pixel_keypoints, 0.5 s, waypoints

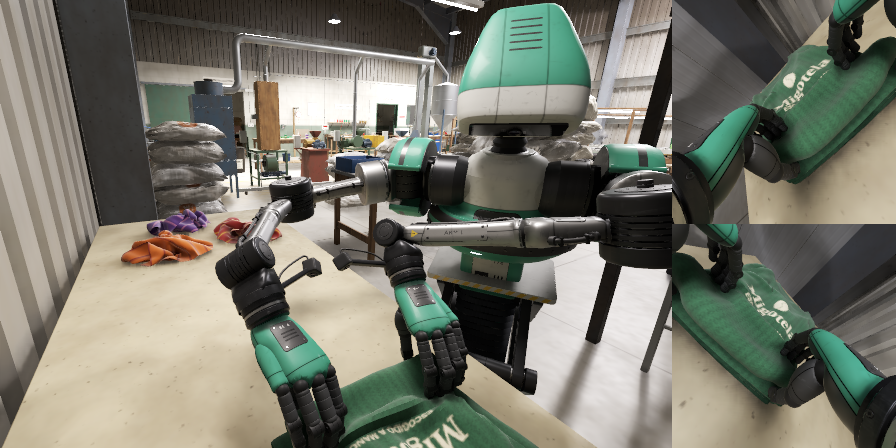R -31 251 417, 6 99 14, 67 6 -74, 55, tips 15 12 124, 21 81 125, 4 82 125, -13 82 122, -28 84 109. L 127 228 498, 7 99 14, -25 -12 96, 55, tips 15 -12 125, 21 -82 125, 4 -82 125, -13 -82 121, -28 -84 109. Base. Camera 1268, 1 -96 -29

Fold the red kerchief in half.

R467644492458758495494801494t500500500i500500500m500500500r500500500l500500500 L580596492571691496596731496t500500500i500499500m500500499r500500500l500500500 B500500500
